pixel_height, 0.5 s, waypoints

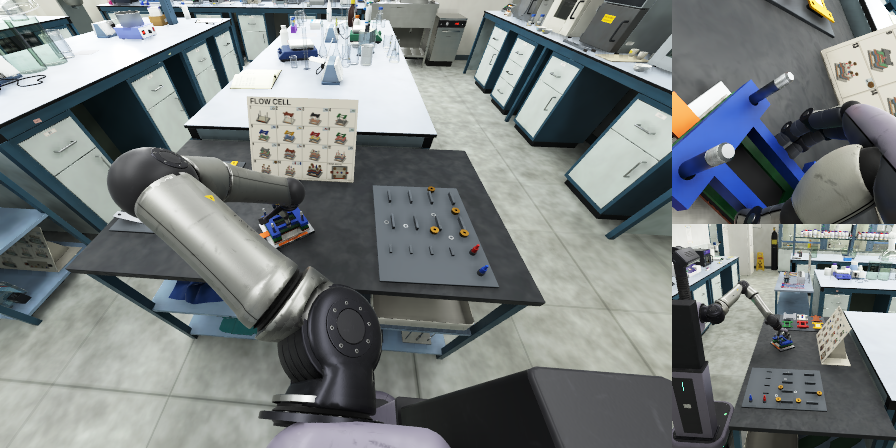R -166 548 503, 3 100 1, -53 0 85, 51, tips 12 6 105, 20 70 105, 6 69 105, -8 37 47. Base. Head -86 49. Camera 605, 0 75 66, 100 0 0

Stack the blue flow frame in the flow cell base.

R283219047500500500485t501515499i499494500m499491498r500500500 B500500500 E500500
